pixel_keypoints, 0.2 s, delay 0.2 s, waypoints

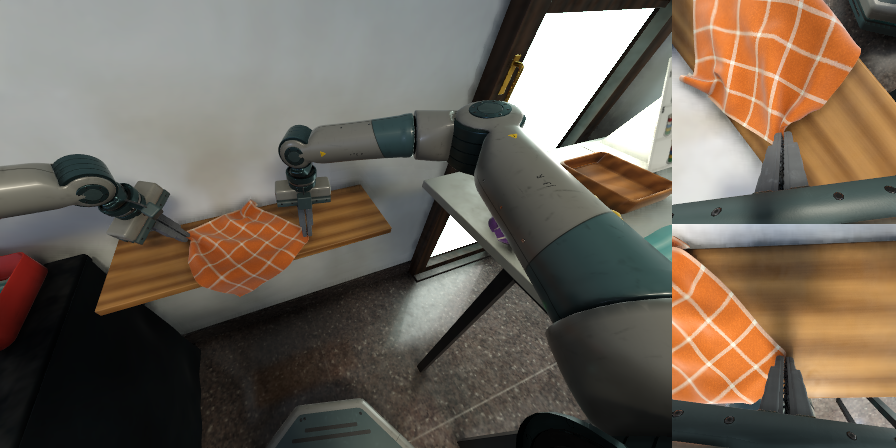R -83 20 689, -2 70 72, 98 -11 14, 3. L -414 32 651, 6 41 91, -19 90 -39, 3. Base. Head -6 46. Camera 523, 0 -70 -72

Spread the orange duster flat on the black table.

R466462504466511504471510502 L312487500344524497349509502 B500500500
